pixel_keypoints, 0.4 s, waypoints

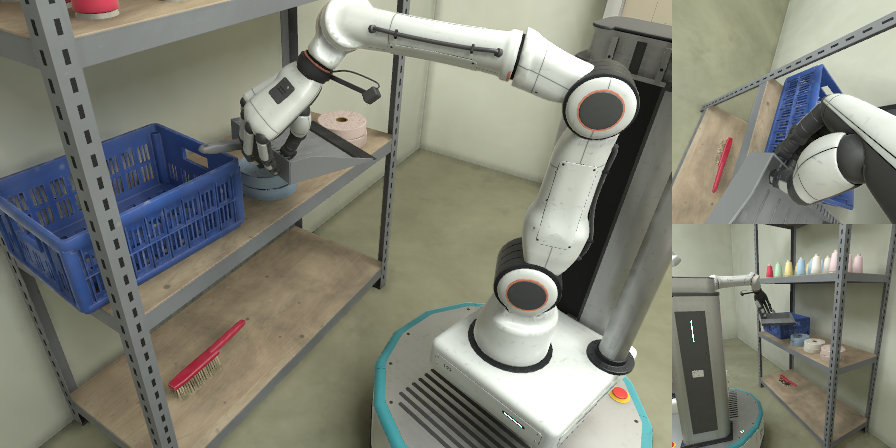R -113 -119 1031, -12 53 84, -82 42 -38, 0, tips 22 56 176, 31 75 178, 7 75 177, -18 74 172, -39 73 155. Camera 1294, 2 -83 -56

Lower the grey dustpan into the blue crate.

R369344432371401443360412437t502532486i498485494m500493497r500498499l500501500
